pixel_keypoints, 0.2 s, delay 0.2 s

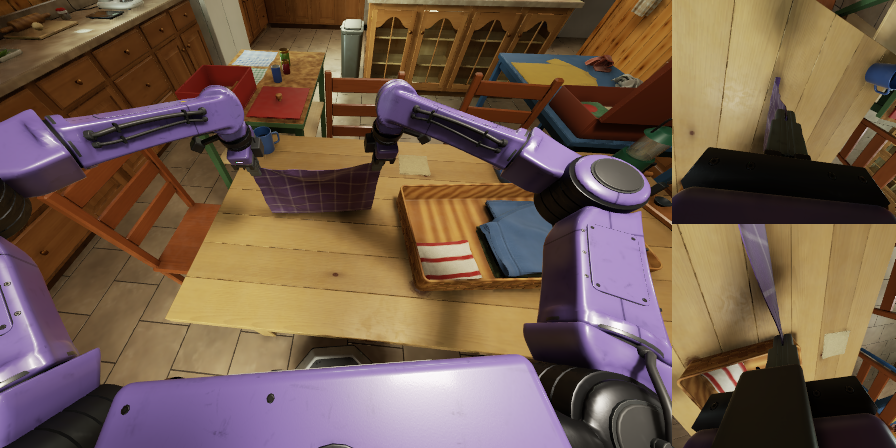R 116 -169 641, -1 33 94, -6 -94 33, 2. L -226 -150 630, -2 34 94, -6 -94 33, 2. Base. Camera 685, 0 -57 -82

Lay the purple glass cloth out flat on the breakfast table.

R550405501541445503540439498 L404414501420447499420454503 B500500500
